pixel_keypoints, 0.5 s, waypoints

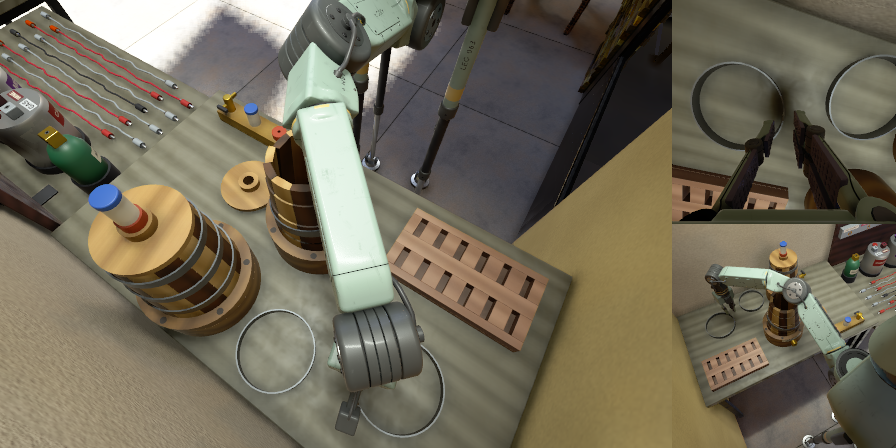R 37 222 522, 0 45 89, -95 -29 15, 24. Base. Camera 652, -1 -45 -89

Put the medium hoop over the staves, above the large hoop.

R524705622532718599508706598 B500500500
